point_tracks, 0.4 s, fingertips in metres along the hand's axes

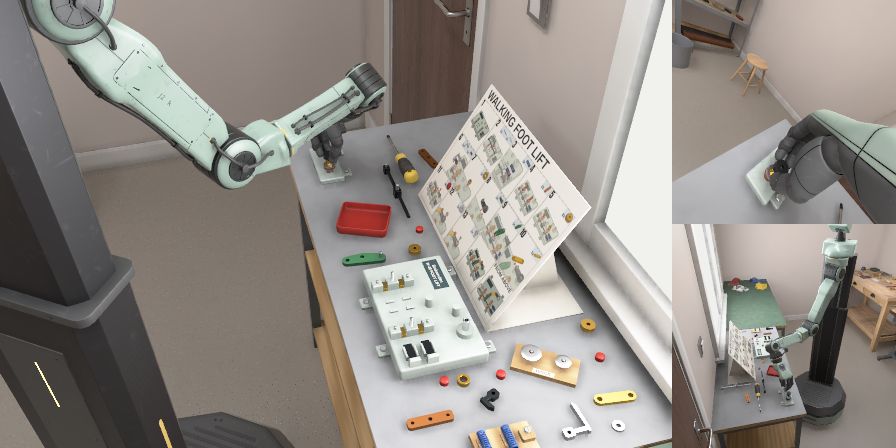R -17 -167 1586, 4 75 66, -56 -53 64, 19, tips 21 36 148, 31 75 149, 8 75 149, -14 52 67. Base. Camera 965, -5 -76 -65
0: (325.1, 107.9, 1.506)
1: (332.4, 155.8, 1.573)
2: (323.1, 148.0, 1.598)
3 thumb: (0.021, 0.036, 0.148)
4 index: (0.031, 0.075, 0.149)
5 middle: (0.008, 0.075, 0.149)
6 ring: (-0.014, 0.052, 0.067)
base: (0.000, 0.000, 0.000)

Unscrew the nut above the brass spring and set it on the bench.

0: (325.2, 107.2, 1.507)
1: (333.4, 157.5, 1.567)
2: (321.6, 145.3, 1.605)
3 thumb: (0.019, 0.024, 0.148)
4 index: (0.031, 0.086, 0.150)
5 middle: (0.008, 0.086, 0.150)
6 ring: (-0.014, 0.050, 0.073)
